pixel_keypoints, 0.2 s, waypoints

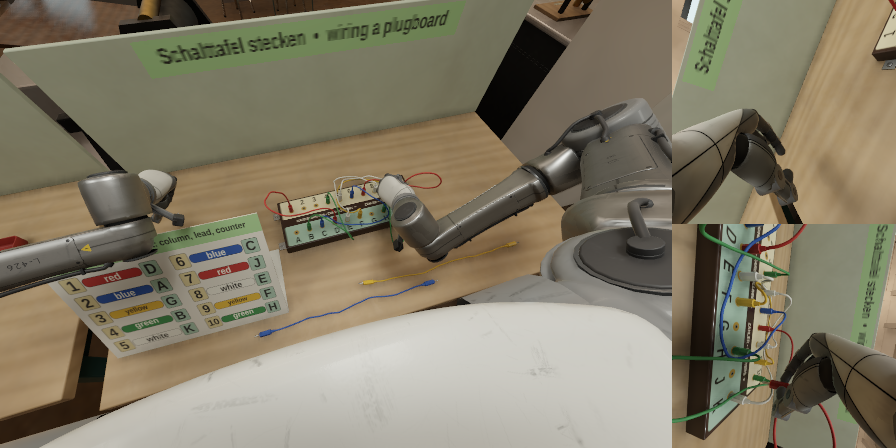R 190 -98 726, 56 -22 80, -72 -60 35, 0, tips 18 39 122, 19 62 124, 7 49 68, -11 47 60. L -425 -41 625, -44 45 78, -3 86 -51, 12, tips 16 -30 122, 18 -71 124, 7 -47 80, -11 -43 71. Base. Head -17 59. Camera 1499, 0 -51 -86

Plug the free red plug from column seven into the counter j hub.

R548458507567453506562447506t502510497i502491496m500500500r500500500 L325432500t500500500i500500500m500500500r500500500 E501500
